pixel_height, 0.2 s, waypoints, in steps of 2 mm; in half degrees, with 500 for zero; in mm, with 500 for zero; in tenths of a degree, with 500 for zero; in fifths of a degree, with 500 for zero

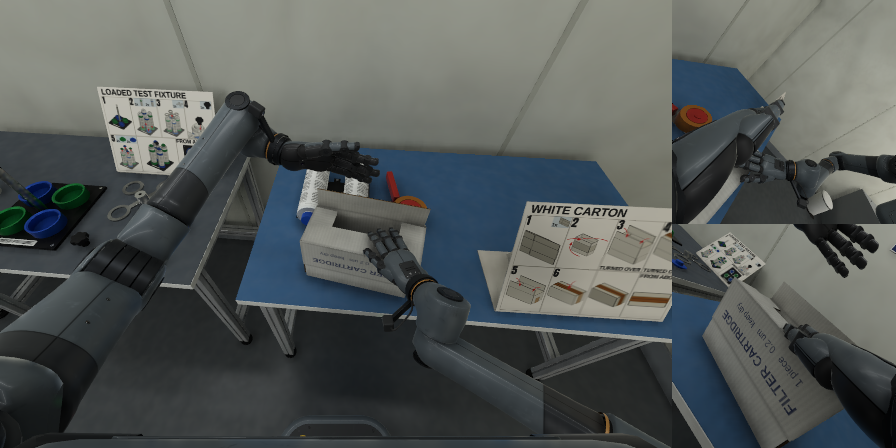R 124 620 337, -8 94 32, -25 -33 91, 28, tips 58 103 74, 34 145 92, 6 151 104, -22 144 97. L 1 376 393, 44 11 -89, -88 -14 -45, 26, tips 58 -103 74, 33 -141 99, 6 -150 106, -22 -144 97. Base. Head 0 52. Camera 1518, 0 78 62, 100 0 0

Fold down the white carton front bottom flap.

R386276438497501499485t500500500i499495505m500498502r500499500 L335178577501500503501i500498496m500497496r500500500 B500500500 E500501
